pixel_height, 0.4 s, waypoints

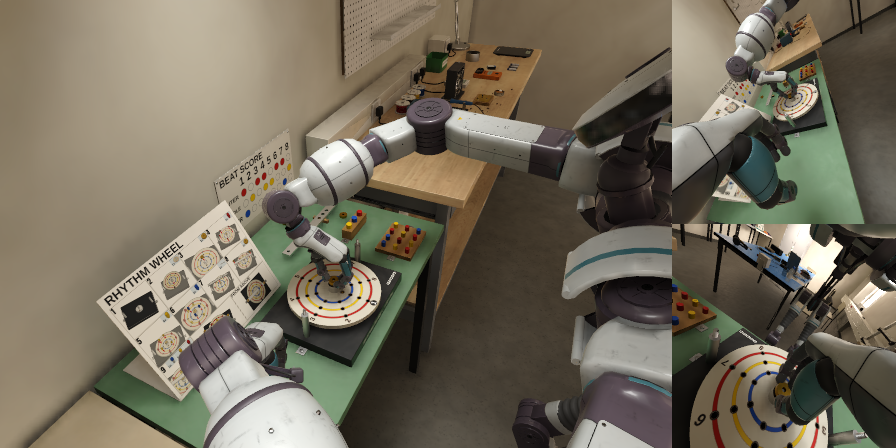R -41 822 868, 1 100 1, 92 0 -39, 17, tips 22 42 152, 34 80 154, 8 78 154. L -146 708 482, -1 100 0, -5 0 -100, 42, tips 22 -27 153, 34 -89 154, 9 -89 154. Base. Camera 923, -2 60 80, 100 4 0

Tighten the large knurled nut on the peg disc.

R332276102500590502485t502523492i498485495m500488496 L270378215t500500500i500500500m500499500 B500500500
